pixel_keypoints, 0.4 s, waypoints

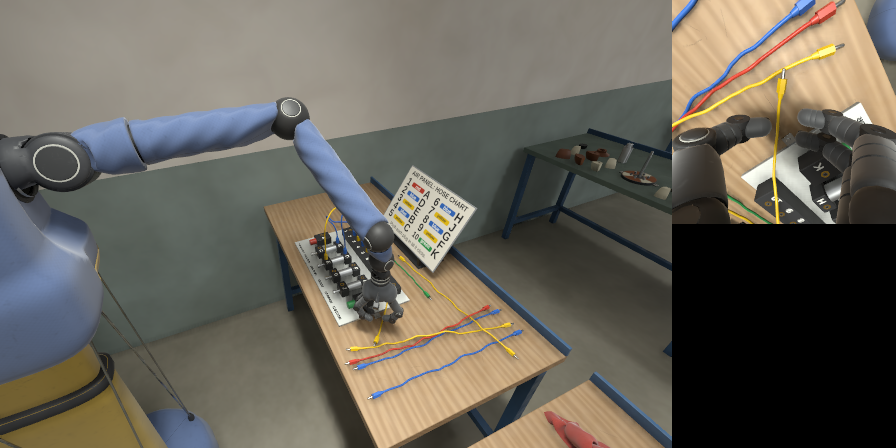R 143 324 1149, 3 83 56, -95 -15 27, 29, tips 0 -26 159, 15 25 160, -15 25 161. Base. Camera 1847, -2 -82 -57

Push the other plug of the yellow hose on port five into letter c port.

R541629507547667505533661508i500501500m500500500 B500500500
